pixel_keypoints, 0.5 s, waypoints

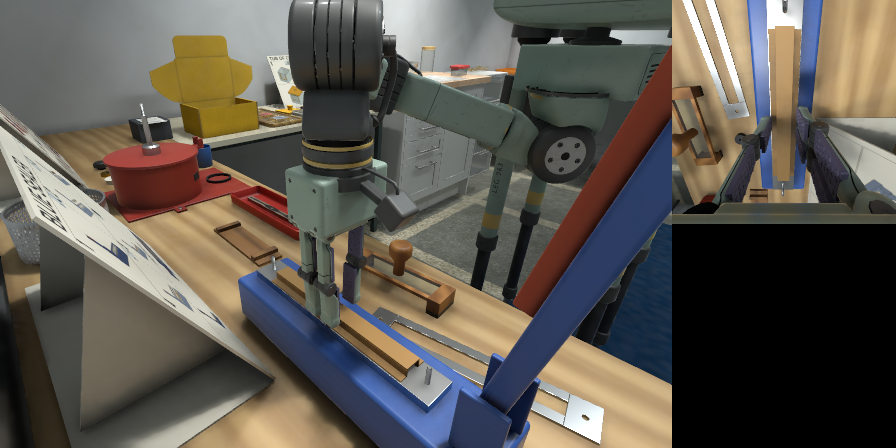R 1 77 403, 0 89 46, -74 31 -60, 31. Base. Camera 1161, 0 -89 -46

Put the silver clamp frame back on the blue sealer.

R500465512 B500500500
